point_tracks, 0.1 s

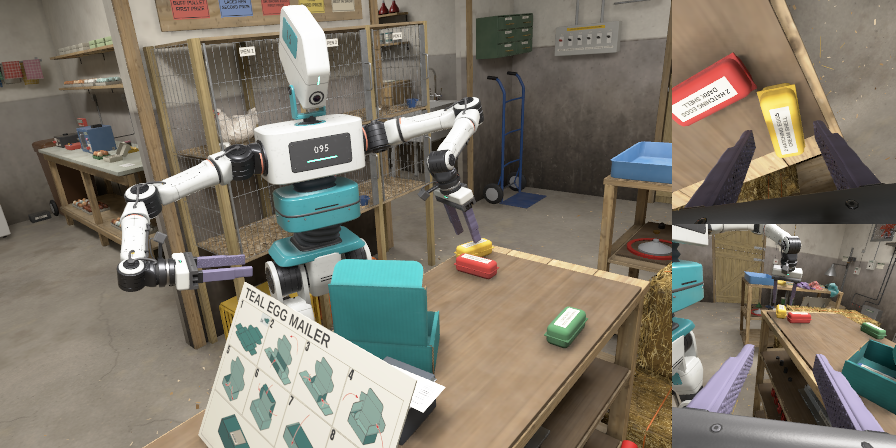R -231 104 1215, 92 -5 38, 38 28 -88, 72. L 401 30 1479, 41 80 45, -42 -27 87, 72. Base. Camera 671, -10 -93 -34
0: (193.1, 268.7, 1.169)
1: (238.9, 258.1, 1.256)
2: (246.8, 271.3, 1.175)
10: (454.8, 200.6, 1.426)
11: (457.0, 228.5, 1.519)
12: (476.5, 237.2, 1.439)
base: (0.000, 0.000, 0.000)

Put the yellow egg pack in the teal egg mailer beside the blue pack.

10: (454.8, 208.9, 1.437)
11: (457.0, 236.3, 1.530)
12: (476.1, 245.5, 1.450)
